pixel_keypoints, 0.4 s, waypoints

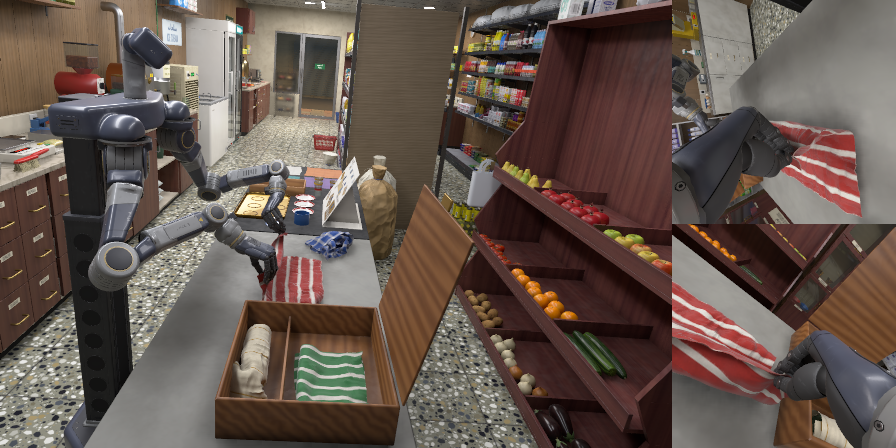R -202 155 1359, 14 93 33, 99 -14 -4, 0, tips 15 40 125, 21 51 126, 3 48 125, -13 47 122, -27 49 110. L -207 25 1727, 48 88 1, 70 -38 61, 0, tips 12 -41 124, 20 -50 126, 5 -47 126, -12 -47 121, -28 -49 109. Base. Camera 745, 8 -94 -33

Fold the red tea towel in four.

R440527503441584503448584503t502522491i498485494m502494497r500500500l500501500 L441470500456512503452515503t505480492i500514494m500506497r500500500
